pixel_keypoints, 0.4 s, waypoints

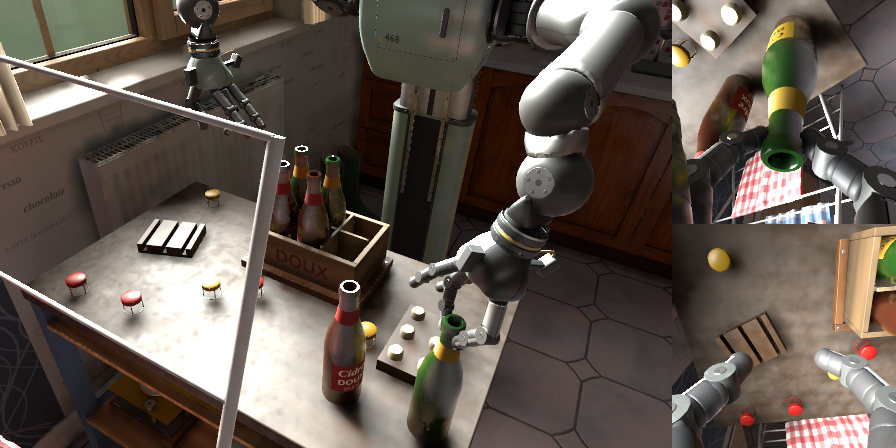R -256 -209 1035, 0 83 56, 88 27 -39, 45, tips 0 -32 145, 23 103 129, 0 31 146, -23 102 129. L 157 138 648, -34 79 51, 25 60 -76, 19, tips 0 20 144, 23 -84 143, 0 -17 146, -23 -87 141. Base. Camera 702, 5 -82 -57

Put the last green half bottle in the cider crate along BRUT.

R371266501366347502392356499t500500500i500500500m500500500r500500500 L664474478620595488612575472t500484494i500496497m500525488r500503502 B500500500
